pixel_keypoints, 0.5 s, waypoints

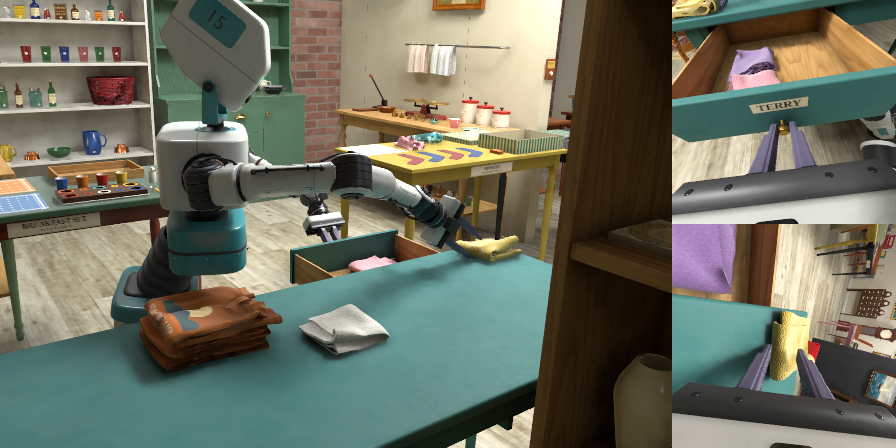R 368 57 1682, 67 44 60, 51 -86 7, 46. L 18 113 1961, 41 81 -42, -83 14 -54, 21. Base. Camera 1350, 2 -96 -29

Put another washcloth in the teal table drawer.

R608505500628545500638521500 L490506500502552503508551497 B500500500
